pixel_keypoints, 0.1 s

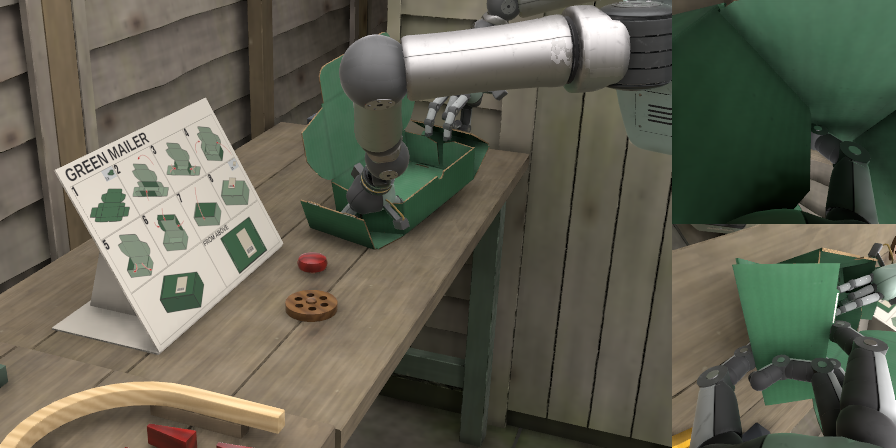R 235 -181 1933, -36 93 -8, -51 -27 -82, 0, tips 0 -34 147, 23 41 147, 0 -19 98, -23 40 147. L 44 -11 1788, -19 45 87, -80 45 -40, 0, tips 0 13 129, 23 -92 137, 0 -3 129, -23 -77 145. Base. Camera 702, 1 -92 -39

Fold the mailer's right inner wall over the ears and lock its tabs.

R640282518621358514616350511t500515496i500493500m500495499r500496501 L538458502517507501529499502t500493497i500507504m500509495r500500500 B500500499
